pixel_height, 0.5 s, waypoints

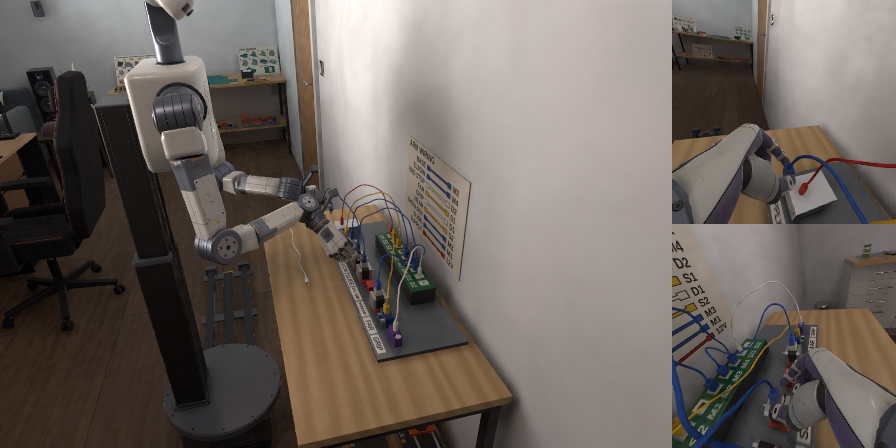R 43 748 1168, 69 71 14, 18 1 -98, 13, tips 15 28 124, 15 67 125, 6 43 71, -10 40 65, -22 40 58. L -52 716 1463, 69 71 16, 22 0 -97, 5, tips 14 -33 124, 16 -60 125, 6 -45 63, -10 -42 56, -22 -42 51. Base. Camera 850, -2 48 88, 100 4 0

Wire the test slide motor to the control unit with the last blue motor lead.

R342247137486488510499t500500500i500500500m500500503r500500501l501499502 L328204134500500500495t503490497i501510497m500500500r500499499l500500500
